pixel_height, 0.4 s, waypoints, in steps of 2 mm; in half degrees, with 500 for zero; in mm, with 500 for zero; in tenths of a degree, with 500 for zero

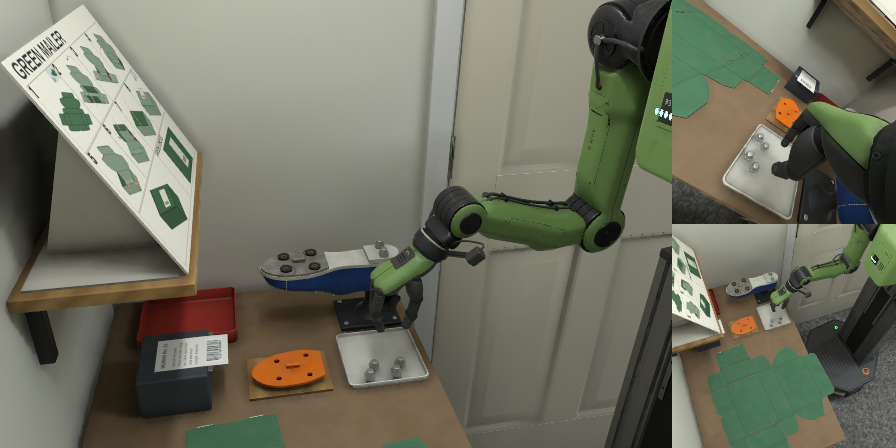R 99 624 826, 0 100 0, -98 0 -20, 17, tips 15 25 125, 15 70 127, 6 44 74, -10 40 66. Base. Camera 1494, 0 46 89, 100 0 0

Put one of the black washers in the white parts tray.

R393322435500500500555t500463498i500536497m500500500r500500500 B500500500
